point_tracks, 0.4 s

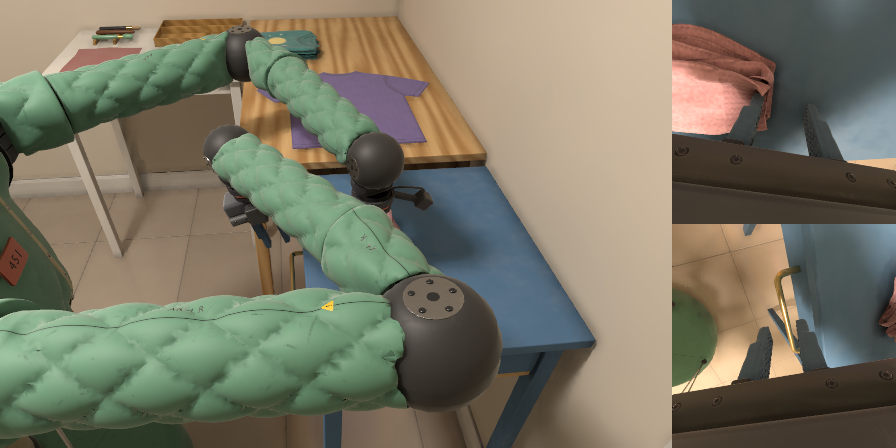R -116 27 915, 29 71 64, 95 -29 -11, 28. L 59 61 858, -1 76 65, -21 63 -74, 45. Base. Camera 1401, 1 -76 -65
0: (250.6, 190.4, 0.838)
1: (263.9, 240.4, 0.918)
2: (286.9, 233.4, 0.913)
10: (371.0, 204.8, 0.780)
11: (364.2, 268.9, 0.834)
12: (369.9, 244.6, 0.882)
base: (0.000, 0.000, 0.000)

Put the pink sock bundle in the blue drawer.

0: (250.6, 190.5, 0.838)
1: (263.9, 240.4, 0.918)
2: (286.9, 233.5, 0.913)
10: (373.4, 178.7, 0.765)
11: (357.9, 248.3, 0.814)
12: (379.7, 220.1, 0.872)
